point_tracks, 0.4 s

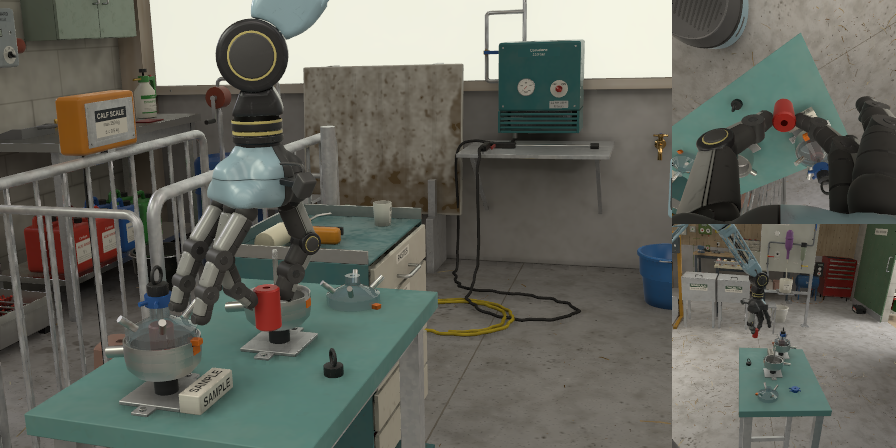R -85 77 1041, 3 98 22, -82 15 -55, 25, tips 0 -26 175, 30 101 173, 0 23 178, -30 101 173. Camera 1302, -4 -97 -22
0: (259.6, 189.2, 1.015)
1: (280.7, 283.1, 1.054)
2: (248.4, 290.2, 1.029)
3: (0.000, -0.026, 0.175)
4: (0.030, 0.101, 0.173)
5: (0.000, 0.023, 0.178)
6: (-0.030, 0.101, 0.173)

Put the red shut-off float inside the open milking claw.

0: (260.4, 135.7, 1.088)
1: (277.8, 227.0, 1.117)
2: (254.0, 228.7, 1.113)
3: (0.000, -0.017, 0.173)
4: (0.030, 0.095, 0.176)
5: (0.000, 0.010, 0.174)
6: (-0.030, 0.095, 0.176)
